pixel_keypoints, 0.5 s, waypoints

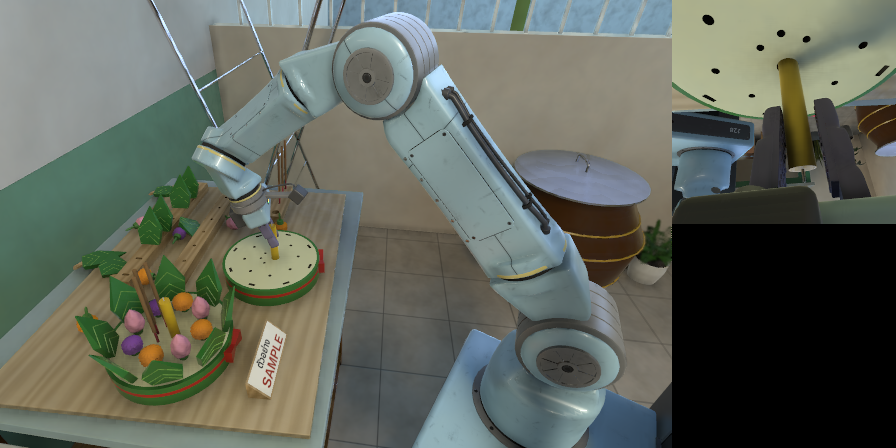R -124 31 747, 33 75 57, -13 -56 82, 20. Base. Camera 547, 1 -83 -56

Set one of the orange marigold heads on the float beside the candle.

R419420468447507471447490472 B500500500
